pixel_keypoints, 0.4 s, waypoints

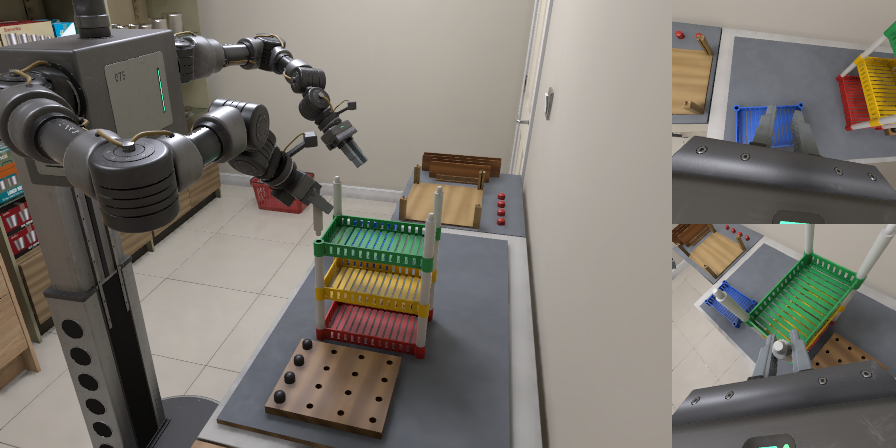R -27 -39 1048, 59 45 67, 57 36 -74, 18. L 70 -181 1460, 63 77 2, -47 40 -79, 24. Base. Camera 781, -1 -90 -45

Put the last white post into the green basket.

R448437508483478501489482513 B500500500
